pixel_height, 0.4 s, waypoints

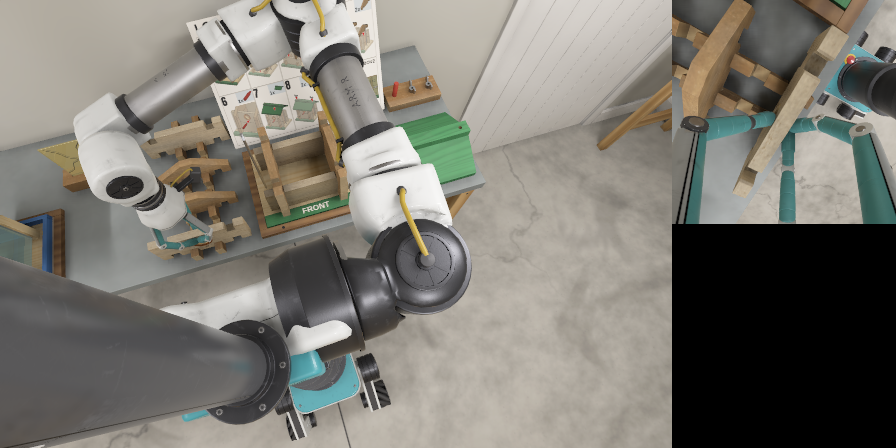R -328 717 254, -1 100 0, 28 0 -96, 11, tips 0 -17 198, 4 8 196, -5 8 196. Base. Camera 792, -3 93 36, 100 3 0

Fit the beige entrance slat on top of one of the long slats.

R191228117500500500506t500527490i485477490m515478491 B500500500
